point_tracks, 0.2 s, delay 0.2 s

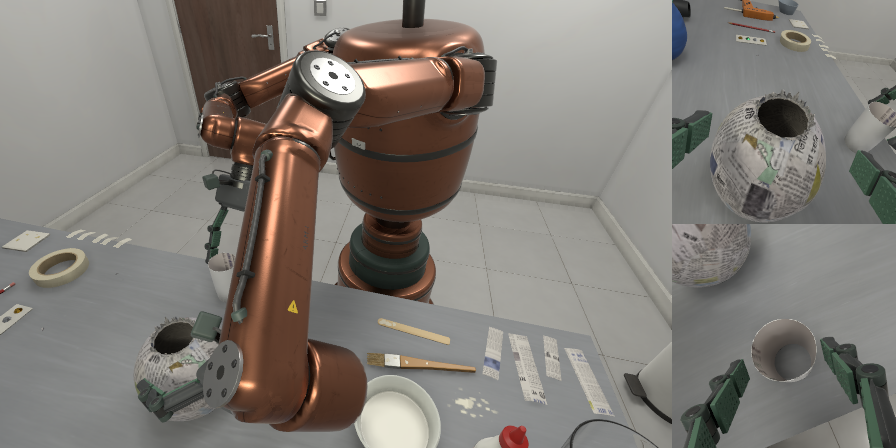R -232 81 724, -22 97 12, -92 -25 31, 81. L -212 181 492, -73 11 67, 55 -49 68, 138. Camera 590, 1 -80 -59
0: (238.9, 206.5, 0.710)
1: (247.9, 266.8, 0.708)
2: (210.0, 253.7, 0.739)
10: (234.5, 358.2, 0.411)
11: (231.9, 309.2, 0.545)
12: (141.4, 389.3, 0.438)

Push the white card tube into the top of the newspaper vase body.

0: (235.4, 225.1, 0.715)
1: (243.6, 284.8, 0.713)
2: (207.2, 271.5, 0.743)
10: (220.4, 353.9, 0.437)
11: (221.0, 308.3, 0.571)
12: (133.4, 384.1, 0.464)
